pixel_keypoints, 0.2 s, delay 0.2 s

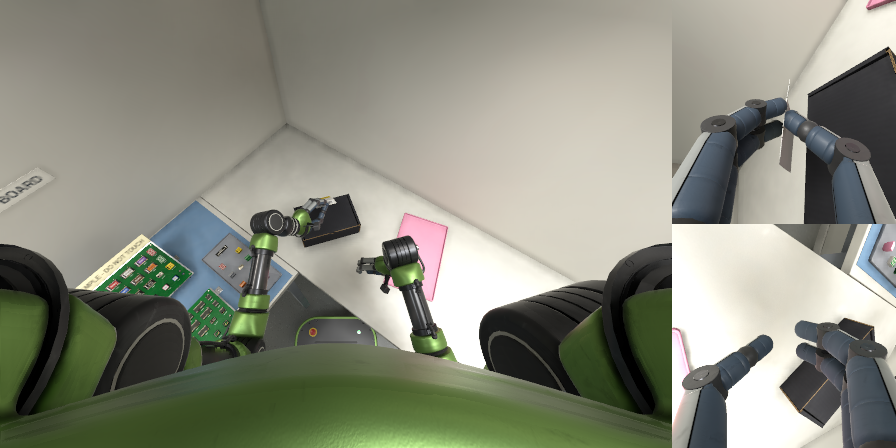R 103 157 805, -53 26 81, -83 -38 -41, 20, tips 0 -19 145, 12 18 146, -12 18 147. L -43 -66 834, 62 -54 57, 20 81 56, 0, tips 0 7 145, 12 -6 146, -12 -6 146. Base. Head 0 63. Camera 903, 0 -45 -89

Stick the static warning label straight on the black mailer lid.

R543499579522518557516516559t500500500i500500500m500500499 L467503543491488548488480554t500493497i500507497m500507497 B500500500 E501500
